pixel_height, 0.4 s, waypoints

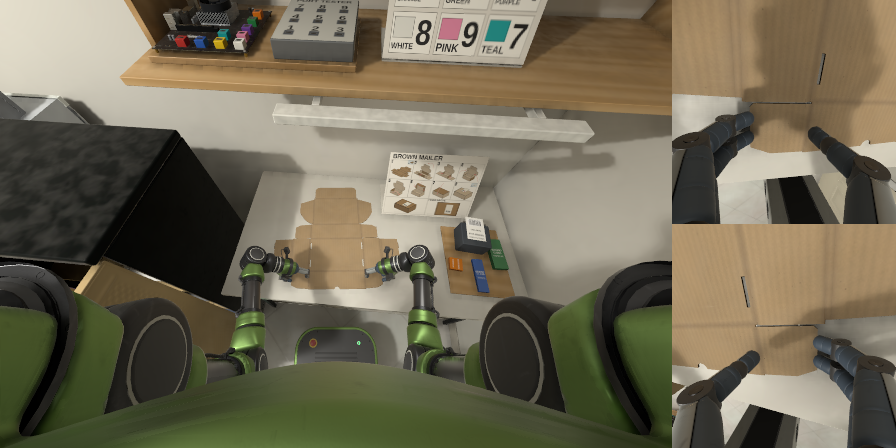R 166 923 282, -26 96 0, 96 26 1, 58, tips 0 -36 145, 12 40 147, -12 40 147. L -157 923 280, 26 97 1, 97 -26 1, 59, tips 0 35 145, 12 -41 147, -12 -41 147. Base. Head 0 60. Camera 950, 0 87 50, 100 0 0

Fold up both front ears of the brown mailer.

R374274050500500502485t500500500i500492500m500492500 L299274049500500498485t500500500i500509500m500509500 B500500500
